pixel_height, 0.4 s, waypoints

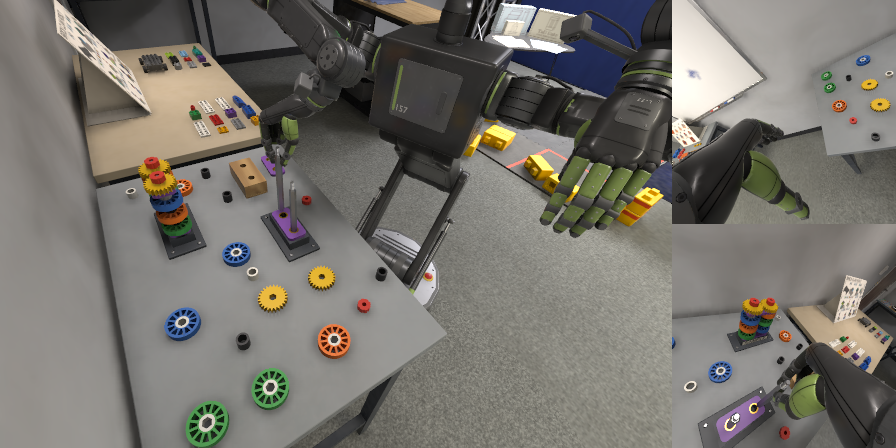R -94 377 552, -7 98 -19, -93 1 38, 2, tips 15 33 124, 16 55 126, 6 44 66, -10 40 59, -20 38 54. L 325 257 329, 0 100 1, 57 0 82, 96, tips 15 12 123, 21 -106 124, 4 -106 125, -13 -107 122, -28 -104 102. Base. Camera 565, 5 71 70, 100 -7 0

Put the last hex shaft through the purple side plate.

R278163182500500500498t502514495i502485494m500500500r500500500l501500500 L559194308 B500500500
